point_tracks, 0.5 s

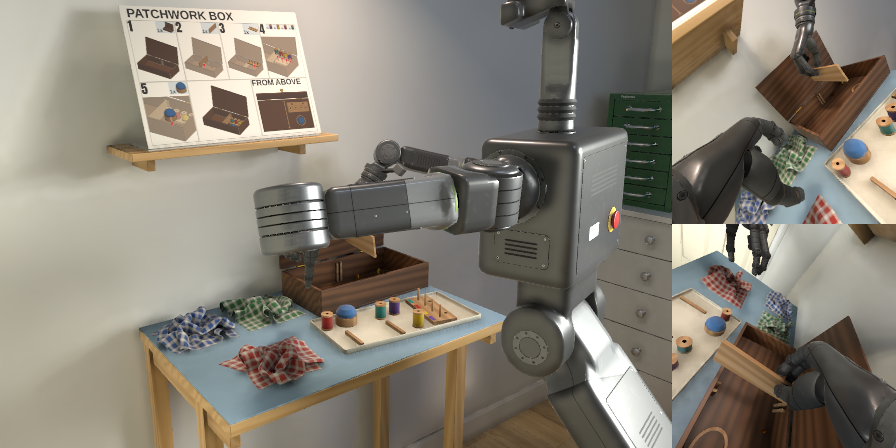R 51 17 1594, 2 97 26, -91 12 -39, 0, tips 16 40 124, 25 55 125, 4 56 125, -10 43 56, -22 42 51. L -68 99 1312, -5 82 57, 18 56 -81, 73, tips 15 -2 125, 24 -90 126, 6 -91 125, -10 -40 66, -21 -39 60. Base. Camera 604, -2 -97 -26
0: (353.6, 185.2, 1.563)
1: (357.4, 228.9, 1.598)
2: (350.7, 229.8, 1.590)
3: (0.016, 0.040, 0.124)
4: (0.025, 0.055, 0.125)
5: (0.004, 0.056, 0.125)
6: (-0.010, 0.043, 0.056)
7: (-0.022, 0.042, 0.051)
10: (305.3, 222.9, 1.245)
11: (307.2, 281.5, 1.275)
12: (301.2, 255.0, 1.350)
13: (0.015, -0.002, 0.125)
14: (0.024, -0.090, 0.126)
15: (0.006, -0.091, 0.125)
16: (-0.010, -0.040, 0.066)
17: (-0.021, -0.039, 0.060)
base: (0.000, 0.000, 0.000)

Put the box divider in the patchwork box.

0: (350.2, 196.6, 1.591)
1: (353.5, 239.1, 1.628)
2: (347.5, 240.4, 1.617)
3: (0.017, 0.068, 0.111)
4: (0.021, 0.041, 0.119)
5: (0.005, 0.042, 0.118)
6: (-0.010, 0.043, 0.055)
10: (305.1, 223.0, 1.244)
11: (307.0, 281.7, 1.275)
12: (301.1, 255.1, 1.350)
13: (0.016, -0.003, 0.124)
14: (0.024, -0.091, 0.126)
